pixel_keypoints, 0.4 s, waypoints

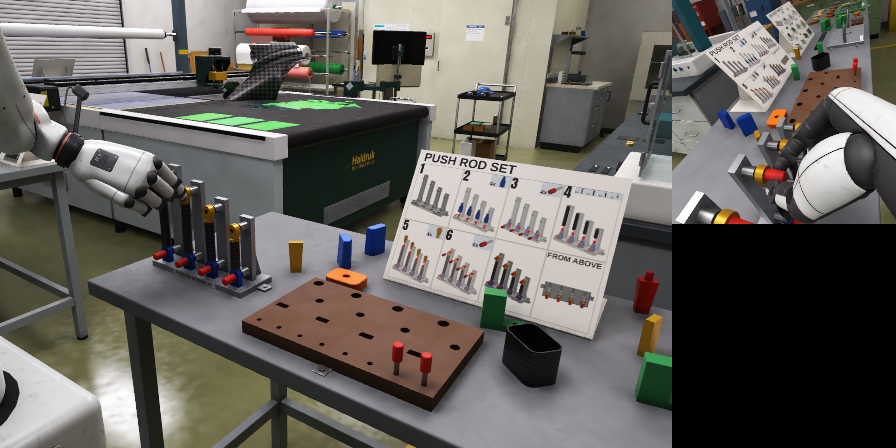R -327 -61 1044, 39 40 83, 86 18 -48, 3, tips 22 47 176, 23 78 178, 10 64 89, -15 61 79, -31 60 72. Base. Camera 462, 2 -94 -33

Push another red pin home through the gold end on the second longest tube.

R298409501337452500343454503t503513496i502488496m500500500r500500500l501499500 B500500500
